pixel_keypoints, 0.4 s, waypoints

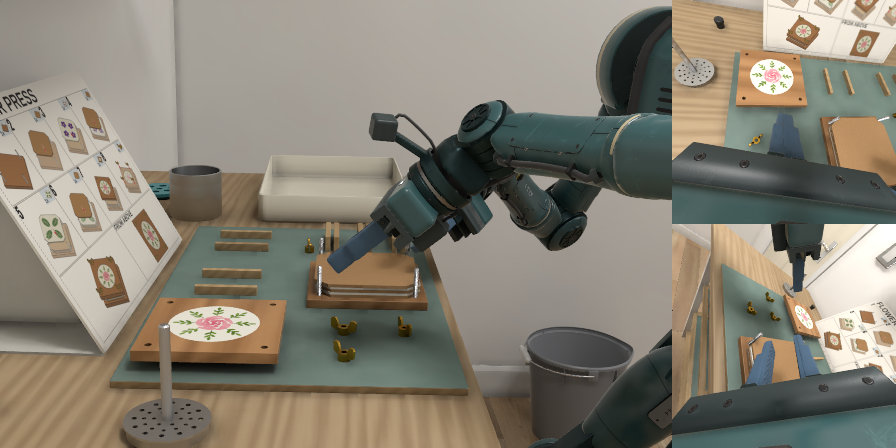R 99 10 1062, -60 50 -63, -55 -82 -12, 28. L 6 38 901, -74 58 34, 23 -26 94, 0. Base. Camera 392, 2 -96 -27

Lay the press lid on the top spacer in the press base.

R590413473547504477535490485 L550486476464580471460592465 B500500500
